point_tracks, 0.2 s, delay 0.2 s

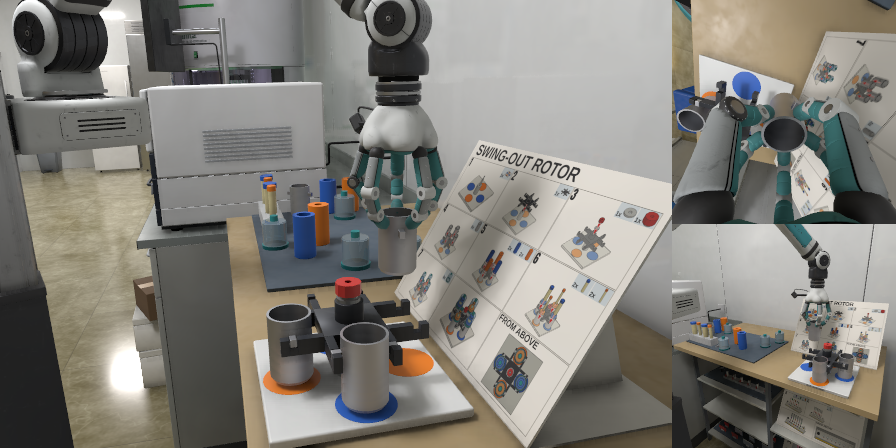R 85 -14 738, 2 96 27, 92 9 -39, 48, tips 0 -32 146, 30 -10 146, 19 26 146, -19 26 146, -30 -10 146. Base. Camera 376, -3 -96 -27
0: (397.1, 125.4, 0.705)
1: (373.3, 210.9, 0.752)
2: (420.2, 215.0, 0.725)
3: (0.000, -0.032, 0.146)
4: (0.030, -0.010, 0.146)
5: (0.019, 0.026, 0.146)
6: (-0.019, 0.026, 0.146)
7: (-0.030, -0.010, 0.146)
base: (0.000, 0.000, 0.000)

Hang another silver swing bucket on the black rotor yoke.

0: (405.6, 136.9, 0.628)
1: (383.7, 233.2, 0.667)
2: (426.0, 235.6, 0.652)
3: (0.000, -0.017, 0.140)
4: (0.009, -0.003, 0.136)
5: (0.006, 0.008, 0.136)
6: (-0.007, 0.008, 0.136)
7: (-0.010, -0.003, 0.136)
